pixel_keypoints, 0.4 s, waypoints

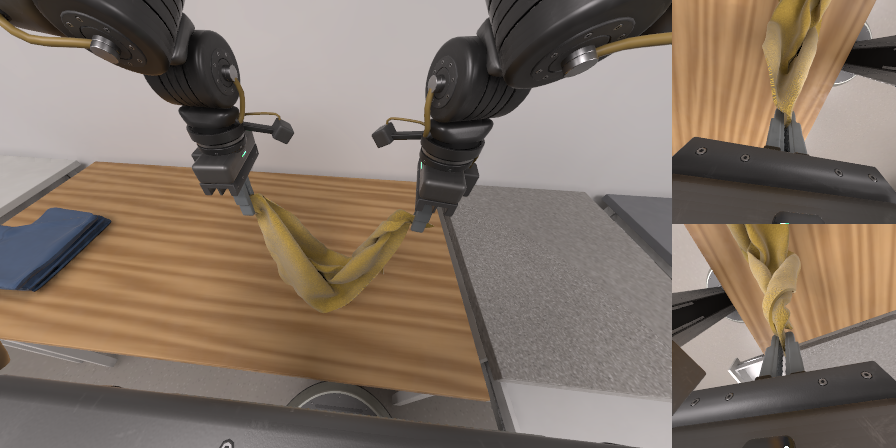R 140 -4 379, 0 67 74, 27 -72 65, 6. L -158 -32 405, 0 67 74, -4 74 -67, 3. Base. Head 5 48. Camera 738, 0 -67 -74

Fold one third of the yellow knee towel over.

R610398491584503488584483497 L385377493408474499411465491 B500500500 E501500
